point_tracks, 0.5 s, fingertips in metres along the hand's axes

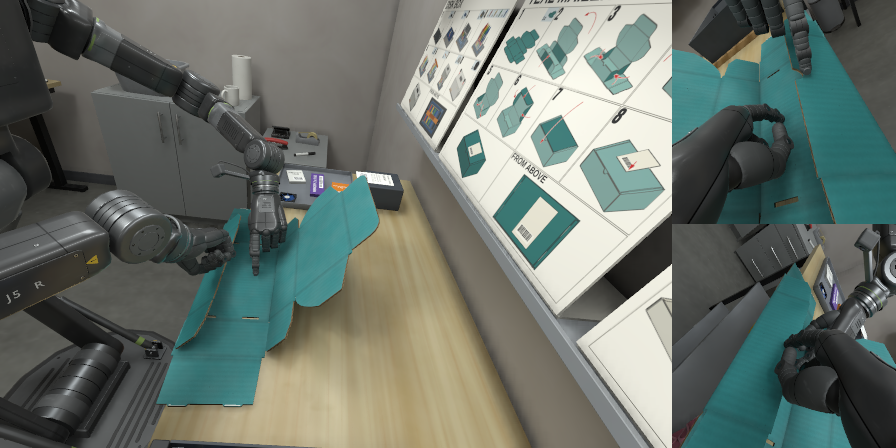R -218 103 574, 25 80 55, -3 -56 83, 0, tips 32 78 94, 27 112 121, 5 40 64, -10 38 58, -22 37 54. L -174 69 729, -11 87 49, -26 -50 83, 0, tips 33 -78 95, 29 -112 120, 6 -40 64, -10 -38 59, -22 -37 55. Base. Camera 1303, 13 -83 -55
0: (181.3, 227.3, 0.508)
1: (213.8, 283.2, 0.566)
2: (216.9, 275.5, 0.583)
3 thumb: (0.032, 0.078, 0.094)
4 index: (0.027, 0.112, 0.121)
5 middle: (0.005, 0.040, 0.064)
6 ring: (-0.010, 0.038, 0.058)
7 little: (-0.022, 0.037, 0.054)
10: (259.5, 206.5, 0.670)
11: (259.4, 250.3, 0.737)
12: (259.9, 255.3, 0.720)
13 thumb: (0.033, -0.078, 0.095)
14 index: (0.029, -0.112, 0.120)
15 middle: (0.006, -0.040, 0.064)
16 ring: (-0.010, -0.038, 0.059)
17 little: (-0.022, -0.037, 0.055)
base: (0.000, 0.000, 0.000)

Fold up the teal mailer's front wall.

0: (138.2, 213.4, 0.495)
1: (171.4, 273.3, 0.553)
2: (175.8, 265.6, 0.569)
3 thumb: (0.033, 0.078, 0.095)
4 index: (0.027, 0.108, 0.122)
7 little: (-0.021, 0.037, 0.054)
10: (257.9, 211.7, 0.674)
11: (257.8, 253.3, 0.745)
12: (258.1, 258.6, 0.728)
14 index: (0.030, -0.098, 0.125)
